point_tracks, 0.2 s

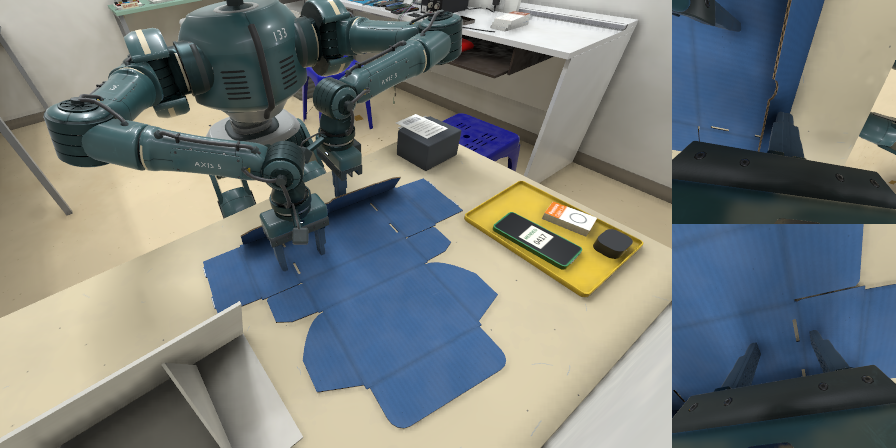R -66 62 680, 7 73 68, -88 36 -30, 70. L 10 -68 751, 6 73 68, -46 -59 66, 0. Base. Camera 518, -7 -73 -68
0: (291.9, 208.2, 0.599)
1: (321.7, 245.9, 0.694)
2: (280.0, 263.7, 0.667)
10: (336.5, 142.6, 0.670)
11: (337.3, 189.3, 0.758)
12: (341.6, 194.1, 0.745)
base: (0.000, 0.000, 0.000)

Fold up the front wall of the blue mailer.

0: (292.1, 213.6, 0.608)
1: (321.3, 249.1, 0.705)
2: (280.5, 267.4, 0.677)
10: (340.8, 127.0, 0.696)
11: (341.1, 173.7, 0.785)
12: (345.6, 178.3, 0.771)
